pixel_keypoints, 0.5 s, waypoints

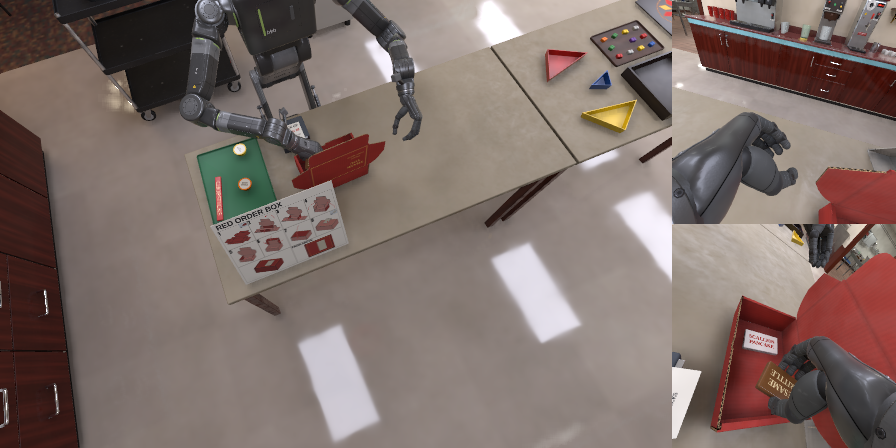R -95 -256 1359, 3 34 94, 100 0 -3, 40, tips 15 18 124, 21 73 125, 4 73 125, -13 73 121, -28 69 109. L 239 -331 1294, -40 79 48, -80 -55 23, 28, tips 15 -25 124, 21 -68 125, 4 -68 125, -12 -68 121, -28 -71 109. Base. Camera 1309, -3 -35 -94

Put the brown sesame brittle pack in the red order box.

R503361520498391516508385521t500518496i500490498m500495499r500498500l500500500 L579319500559361499568369501t500500500i500501500m500500500r500500500l500501500 B500500500
